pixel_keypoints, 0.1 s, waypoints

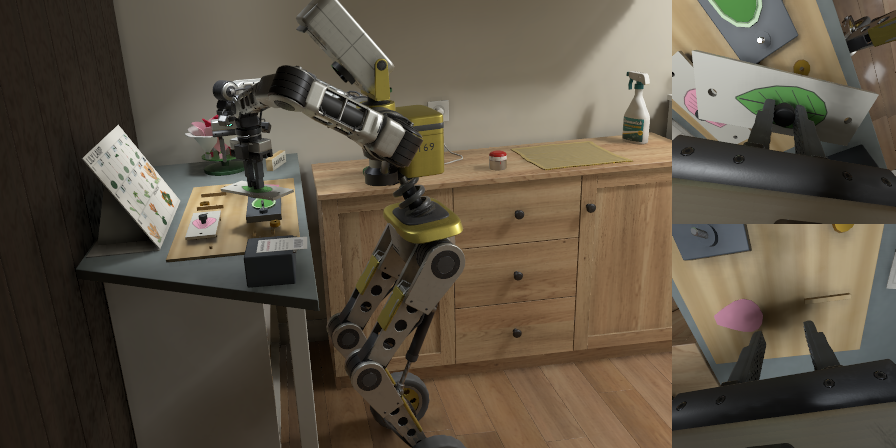R -323 -212 2168, 7 94 34, -98 13 -15, 46. L -216 -110 1840, 9 93 35, 77 16 -61, 23. Base. Camera 645, -7 -94 -34

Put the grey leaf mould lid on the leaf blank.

R393343500408397500387400500 L415368516423434518418432512 B500500500
